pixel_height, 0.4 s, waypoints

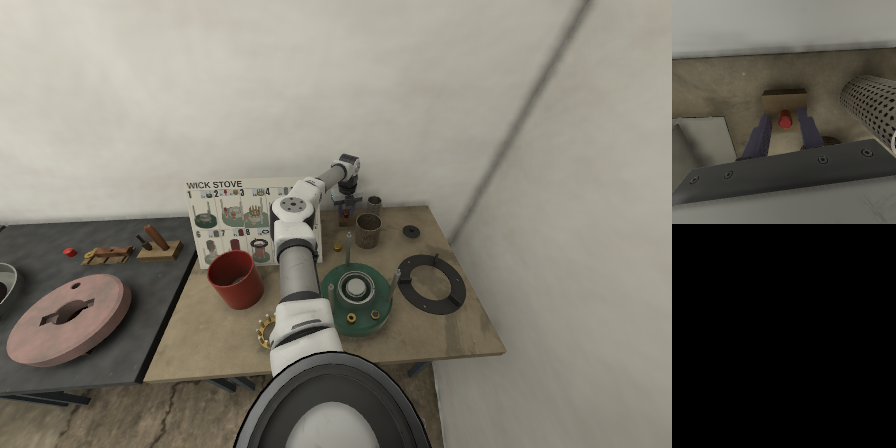R 40 623 669, -1 100 0, 97 1 25, 36. Base. Camera 667, 0 71 70, 100 0 0

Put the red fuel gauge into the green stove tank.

R345213044500500500475
